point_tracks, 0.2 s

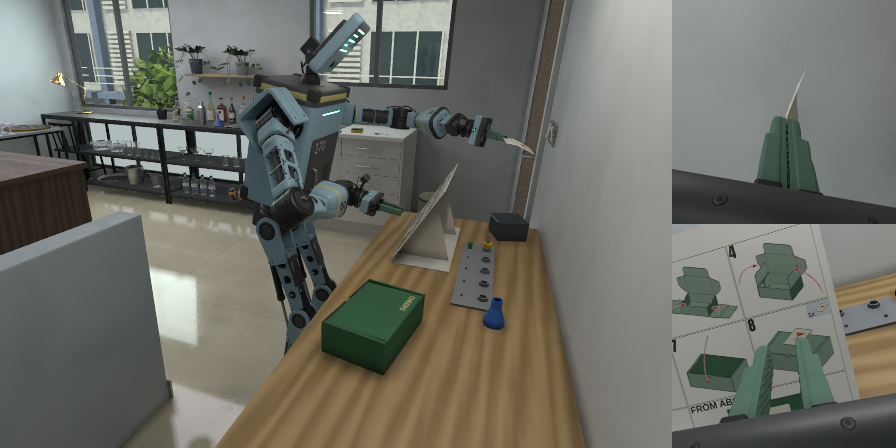R 210 -44 1404, 91 31 -28, -38 34 -86, 21. L 614 -318 1549, 62 39 -68, -19 92 35, 0. Base. Camera 614, 2 -94 -35
0: (364.6, 199.1, 1.437)
1: (399.5, 207.8, 1.422)
2: (396.4, 211.7, 1.386)
10: (474.1, 129.1, 1.631)
11: (500.7, 139.5, 1.553)
12: (502.5, 134.1, 1.546)
base: (0.000, 0.000, 0.000)

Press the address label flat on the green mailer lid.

0: (364.5, 199.2, 1.436)
1: (399.4, 208.0, 1.421)
2: (396.3, 211.9, 1.386)
10: (474.1, 129.0, 1.629)
11: (500.7, 139.5, 1.551)
12: (502.5, 134.1, 1.544)
base: (0.000, -0.012, -0.004)
